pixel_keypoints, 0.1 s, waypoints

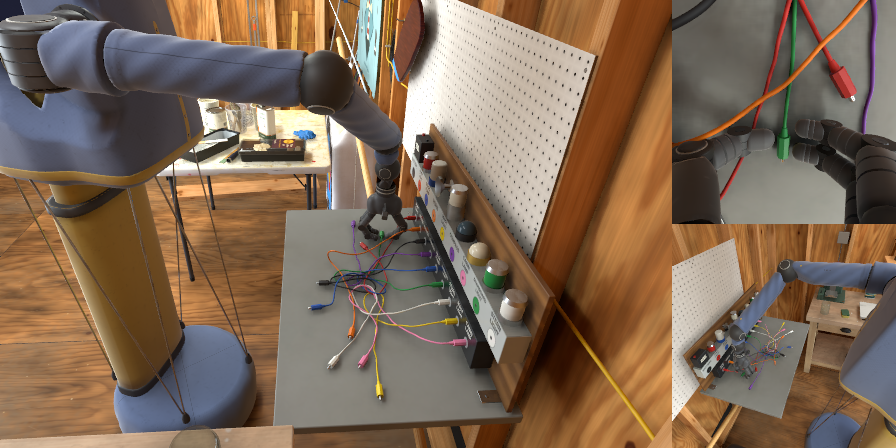R 153 45 1464, -1 80 59, -99 -9 11, 21, tips 0 -22 159, 15 21 160, -15 21 160. Base. Camera 837, 1 -84 -54

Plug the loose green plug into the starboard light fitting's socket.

R547474500548519501540518500t500507500i500492500m500491500 B500500500
